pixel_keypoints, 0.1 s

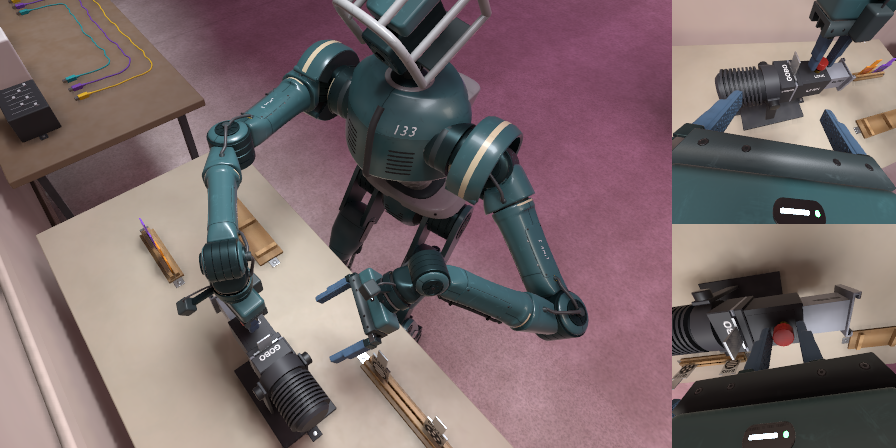R -173 182 900, 1 60 80, -68 -58 45, 34. L -10 186 848, -79 50 35, -23 -77 59, 109. Base. Camera 1008, 0 -61 -79

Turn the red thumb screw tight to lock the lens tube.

R398594500423645507398633493 L548607500 B500500500
